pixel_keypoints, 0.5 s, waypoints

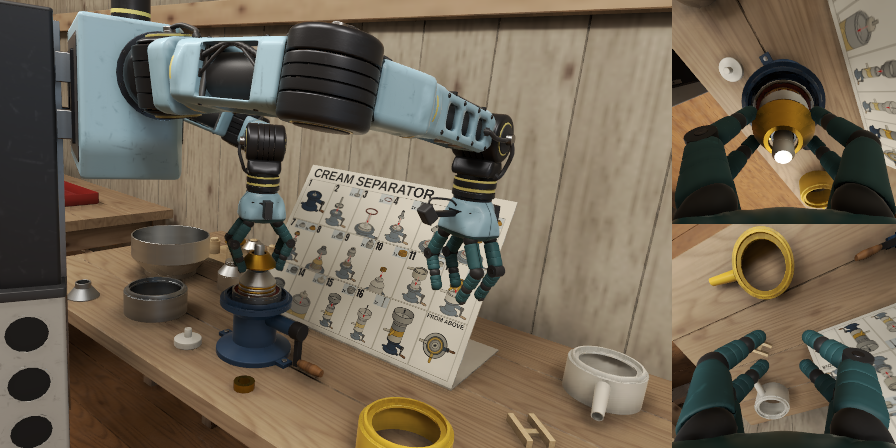R 182 93 755, -9 97 23, -49 -24 84, 37, tips 19 -26 132, 19 27 131, -19 26 131, -19 -25 131. L -144 70 949, -9 97 22, 92 -1 39, 53, tips 19 34 131, 19 -35 131, -19 -35 131, -19 34 131. Base. Camera 473, 9 -97 -22

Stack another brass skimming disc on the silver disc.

R633474500t500500500i500500500m500500500r500500500 L426465502437558499407560505t499490499i500517497m500517497r500484497 B500500500
